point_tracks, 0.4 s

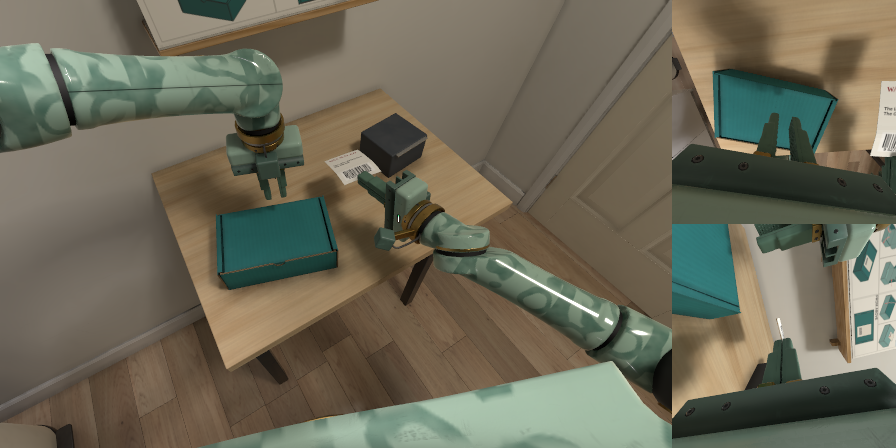R 54 -80 595, -62 -56 55, -9 -65 -75, 0. L -110 -60 588, 0 57 82, 98 -18 13, 16. Base. Head -10 55. Camera 595, 0 -57 -82
0: (414.3, 214.8, 0.529)
1: (364.8, 183.1, 0.602)
2: (364.6, 174.8, 0.587)
10: (262.2, 137.3, 0.490)
11: (284.0, 187.9, 0.591)
12: (264.1, 191.2, 0.586)
base: (0.000, 0.000, 0.000)
head: (-0.182, 0.966)

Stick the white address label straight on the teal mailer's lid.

0: (361.3, 253.1, 0.498)
1: (322.7, 212.5, 0.578)
2: (321.3, 204.4, 0.564)
head: (-0.184, 0.965)
